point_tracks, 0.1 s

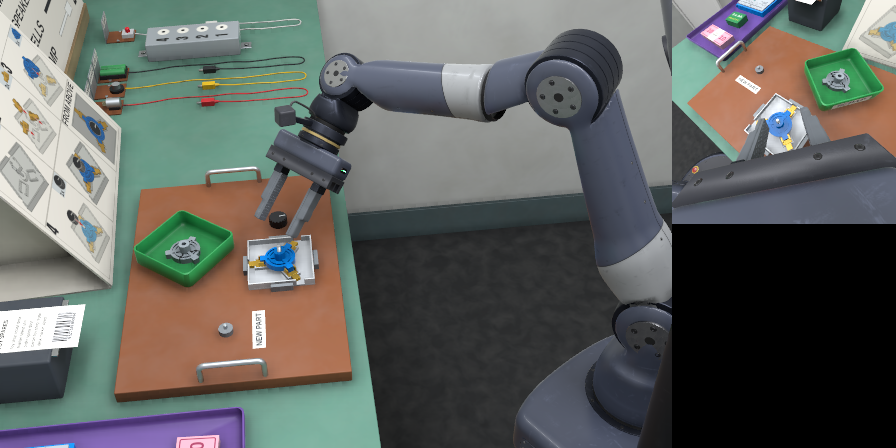R -83 -5 1312, -46 89 5, -80 -44 41, 48. Base. Camera 934, -5 -76 -65
0: (315.7, 145.6, 1.306)
1: (296.0, 229.6, 1.298)
2: (259.6, 209.2, 1.326)
base: (0.000, 0.000, 0.000)

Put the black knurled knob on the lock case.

0: (297.7, 131.9, 1.310)
1: (296.8, 217.5, 1.324)
2: (253.8, 203.3, 1.335)
